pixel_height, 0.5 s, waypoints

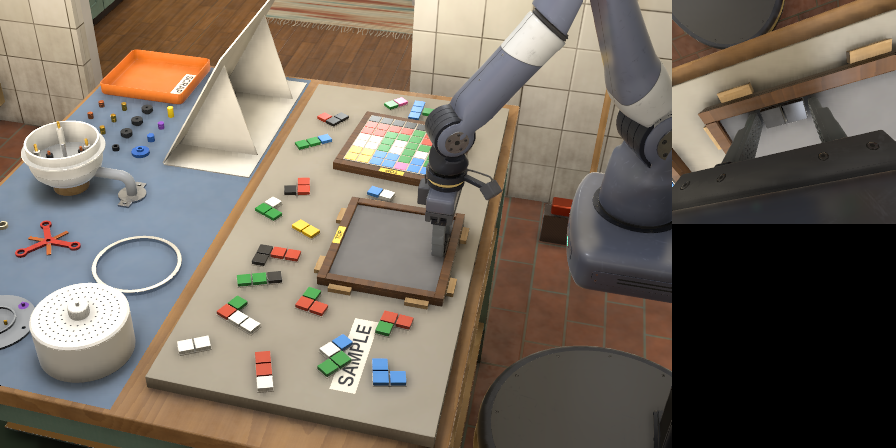R 189 982 1249, 1 100 0, -27 0 -96, 59. Base. Camera 1035, 0 61 80, 100 0 0

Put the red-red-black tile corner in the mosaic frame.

R437229067500502500498 B500500500
